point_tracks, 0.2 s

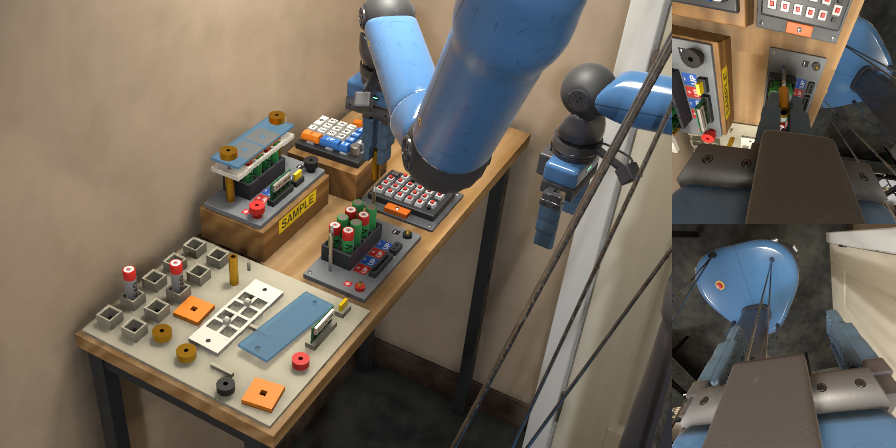R 338 -3 1326, -3 80 60, 58 -47 67, 94. L 64 -111 1360, -3 80 59, 85 33 -40, 13. Base. Camera 876, 3 -80 -60
0: (573.2, 154.0, 1.255)
1: (542.1, 239.4, 1.289)
2: (572.8, 204.1, 1.364)
10: (381.3, 82.0, 1.289)
11: (385.6, 154.6, 1.353)
12: (367.1, 148.3, 1.367)
base: (0.000, 0.000, 0.000)

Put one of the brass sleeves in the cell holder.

0: (573.4, 154.1, 1.255)
1: (542.2, 239.5, 1.288)
2: (572.9, 204.1, 1.364)
10: (381.0, 81.9, 1.288)
11: (384.6, 154.2, 1.354)
12: (367.7, 148.5, 1.366)
